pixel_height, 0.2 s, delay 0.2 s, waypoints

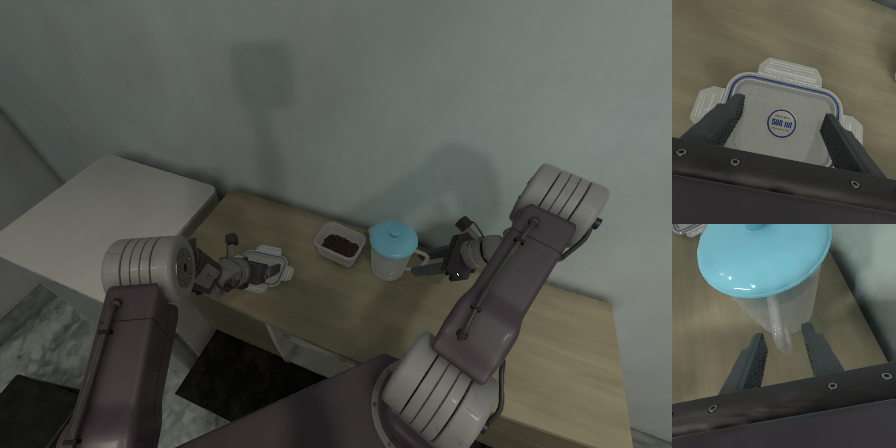R 222 738 484, -59 74 31, 47 0 88, 42. L -216 800 522, 16 76 63, 97 0 -24, 89. Camera 820, 0 76 64, 100 0 0

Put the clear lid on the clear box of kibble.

R419263082501501500465 L260265017500500500510
